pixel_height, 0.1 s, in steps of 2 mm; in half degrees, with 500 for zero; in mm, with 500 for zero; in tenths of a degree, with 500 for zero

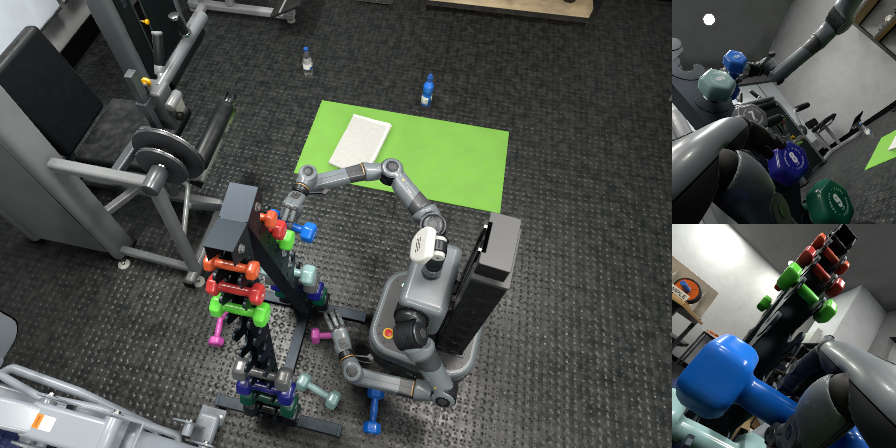R -227 1503 885, -28 62 -74, -26 -79 -56, 20, tips 15 23 124, 25 59 123, 6 60 123, -14 43 57. L -64 1878 636, -29 63 72, 22 78 -59, 96, tips 17 13 122, 29 -106 123, 6 -107 125, -18 -107 121. Base. Camera 2234, -3 86 51, 100 4 0

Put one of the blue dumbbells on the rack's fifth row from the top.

R287228384497489502484t505533489i500490496m500492496r500499501 L336323179500500500500 B500500500
